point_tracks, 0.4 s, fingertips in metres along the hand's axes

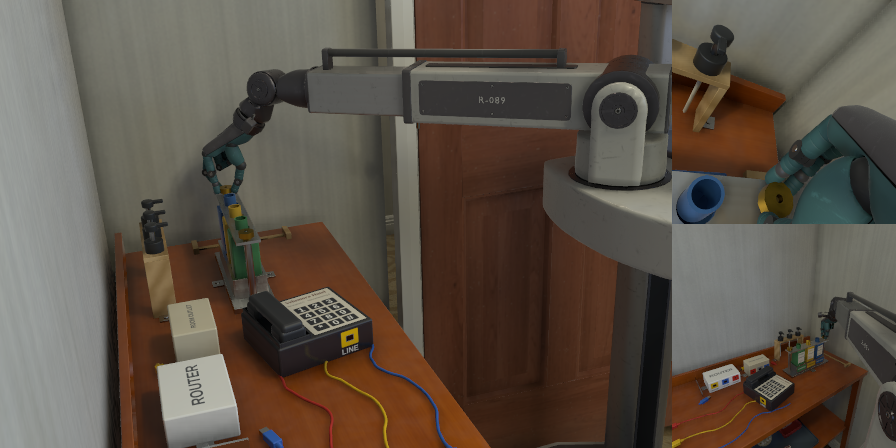R -227 -77 1612, 7 93 37, -96 -4 27, 20, tips 15 28 122, 25 62 123, 6 64 123, -8 29 64, -17 31 57. Base. Camera 666, -7 -93 -37
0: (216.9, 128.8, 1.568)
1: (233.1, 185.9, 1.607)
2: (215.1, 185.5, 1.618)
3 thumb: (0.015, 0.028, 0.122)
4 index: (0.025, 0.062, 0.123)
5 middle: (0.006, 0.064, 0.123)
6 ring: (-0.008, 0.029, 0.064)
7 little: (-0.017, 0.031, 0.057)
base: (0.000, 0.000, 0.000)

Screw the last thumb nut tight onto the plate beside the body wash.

0: (213.4, 129.7, 1.561)
1: (230.3, 187.3, 1.598)
2: (211.1, 186.2, 1.613)
3 thumb: (0.015, 0.025, 0.122)
4 index: (0.025, 0.065, 0.123)
5 middle: (0.007, 0.067, 0.123)
6 ring: (-0.008, 0.028, 0.064)
7 little: (-0.016, 0.031, 0.056)
